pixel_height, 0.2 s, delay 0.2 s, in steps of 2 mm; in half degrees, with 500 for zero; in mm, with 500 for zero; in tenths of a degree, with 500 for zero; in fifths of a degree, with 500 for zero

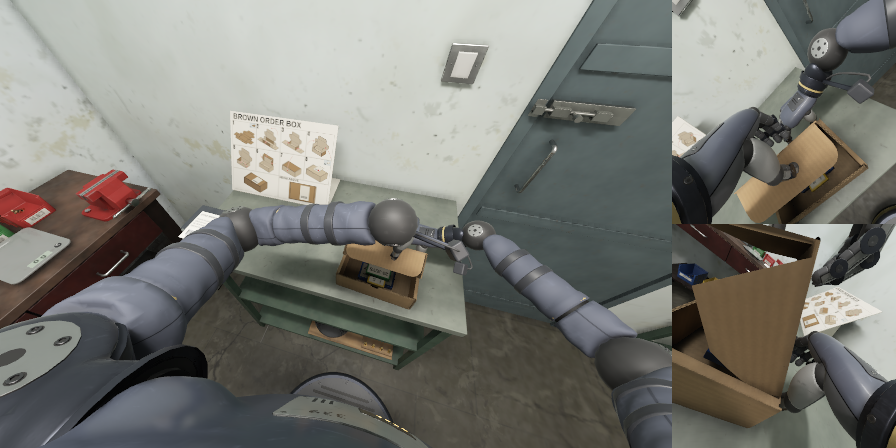R 194 590 383, -30 94 13, -87 -33 37, 60, tips 15 9 124, 21 84 125, 4 84 125, -12 84 122, -28 87 109. L 154 452 307, 1 100 2, -50 2 -86, 41, tips 15 -18 125, 21 -75 126, 4 -75 125, -12 -75 122, -27 -77 109. Base. Head 15 50. Camera 1474, 0 77 64, 100 0 0

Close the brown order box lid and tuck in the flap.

R397251442500500500499t500500500i500500500m500500500r500500500l500500500 L393258493529497483499t501499500i500500500m500501500r500500500l500500500 B500500500
